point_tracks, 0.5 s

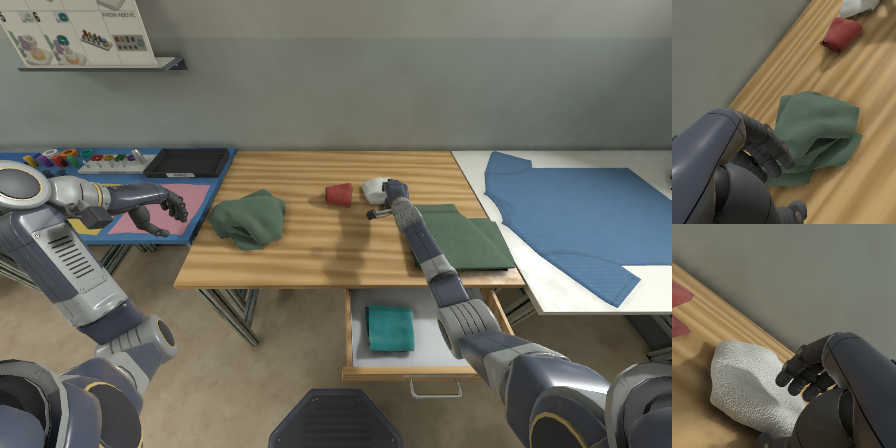R 185 -99 889, -2 10 100, -3 -99 10, 44, tips 15 17 124, 21 77 126, 4 76 125, -13 77 122, -28 81 109. L -365 1 533, 4 59 80, -42 74 -52, 30, tips 14 -25 124, 21 -69 125, 4 -69 125, -13 -70 122, -28 -72 109. Base. Head 0 49. Camera 756, 0 -66 -75
0: (393.2, 188.5, 0.769)
1: (385.3, 204.9, 0.885)
2: (384.4, 187.8, 0.892)
3: (0.015, 0.017, 0.124)
4: (0.021, 0.077, 0.126)
5: (0.004, 0.076, 0.125)
6: (-0.013, 0.077, 0.122)
7: (-0.028, 0.081, 0.109)
10: (132.5, 184.5, 0.436)
11: (162.4, 231.8, 0.520)
12: (179.8, 215.3, 0.546)
13: (0.014, -0.025, 0.124)
14: (0.021, -0.069, 0.125)
15: (0.004, -0.069, 0.125)
16: (-0.013, -0.070, 0.122)
17: (-0.028, -0.072, 0.109)
base: (0.000, 0.000, 0.000)
head: (0.002, 0.852)

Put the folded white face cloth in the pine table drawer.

0: (393.4, 188.9, 0.770)
1: (385.4, 202.9, 0.887)
2: (384.7, 190.4, 0.891)
3: (0.015, 0.025, 0.124)
4: (0.021, 0.065, 0.126)
5: (0.004, 0.066, 0.125)
6: (-0.013, 0.066, 0.122)
7: (-0.028, 0.071, 0.109)
10: (132.4, 184.5, 0.436)
11: (162.3, 231.8, 0.520)
12: (179.7, 215.3, 0.546)
13: (0.015, -0.024, 0.124)
head: (0.001, 0.852)
